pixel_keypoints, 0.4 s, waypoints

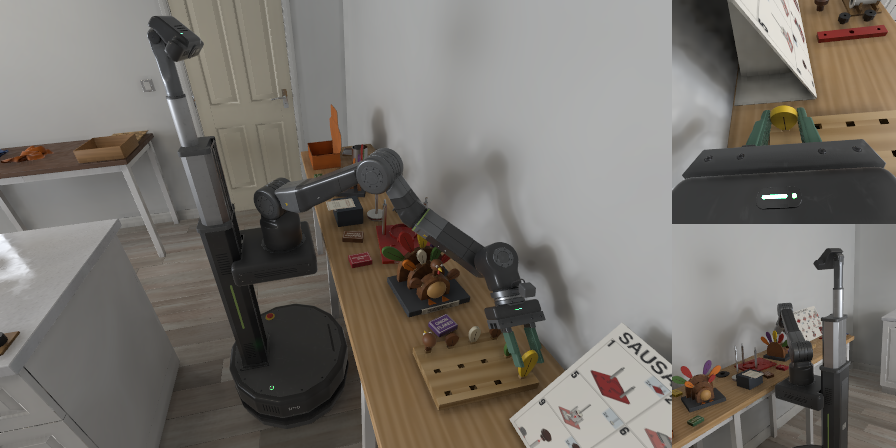R 421 296 719, 17 94 -29, -98 14 -12, 37. Base. Camera 744, -5 -84 -53

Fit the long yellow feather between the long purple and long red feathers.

R674599479697681476689684482 B500500500
